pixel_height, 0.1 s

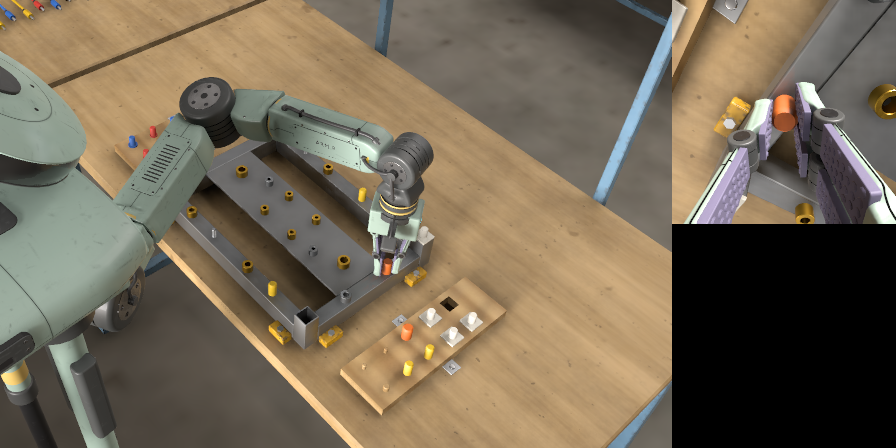R 163 1080 917, 0 100 0, -97 0 22, 16. Base. Camera 1146, 5 73 68, 100 -6 0

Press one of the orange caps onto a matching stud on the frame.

R387261065500500501511 B500500500
